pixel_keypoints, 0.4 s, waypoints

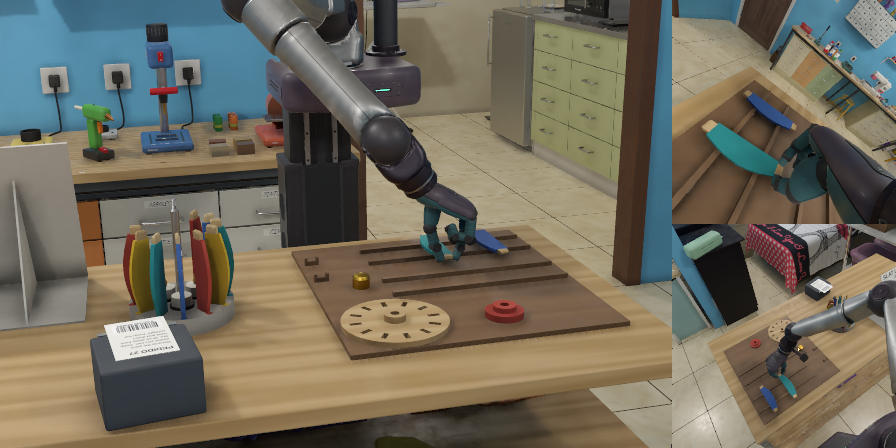R 189 49 1592, 2 94 33, 97 -9 21, 5, tips 15 31 125, 16 59 126, 6 44 73, -10 40 65, -21 39 59. Base. Camera 561, -3 -95 -30

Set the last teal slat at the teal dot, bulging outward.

R613408493606513493617511493t500503499i500497499m500500498r500500498l500500498
